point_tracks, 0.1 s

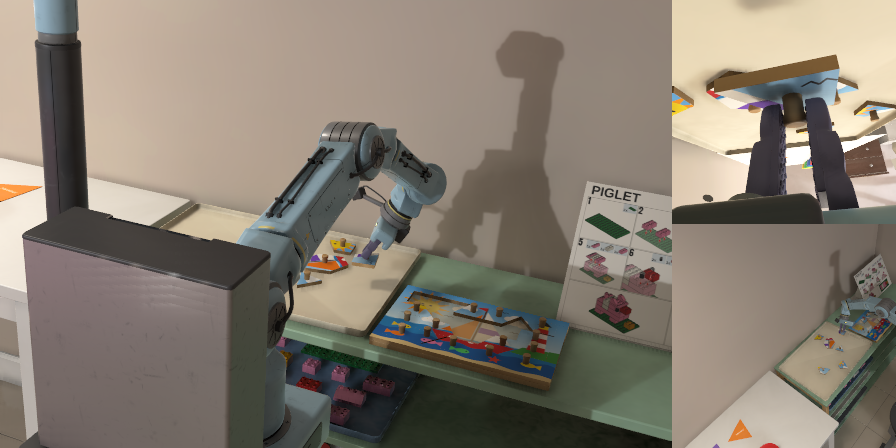R 69 55 1873, -55 73 41, -19 37 -91, 13. Base. Camera 859, 7 -92 -39
0: (400.0, 207.6, 1.823)
1: (368.5, 245.7, 1.888)
2: (366.1, 251.9, 1.858)
base: (0.000, 0.000, 0.000)

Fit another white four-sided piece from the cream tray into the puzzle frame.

0: (419.0, 213.6, 1.799)
1: (384.6, 255.5, 1.848)
2: (386.3, 261.6, 1.820)
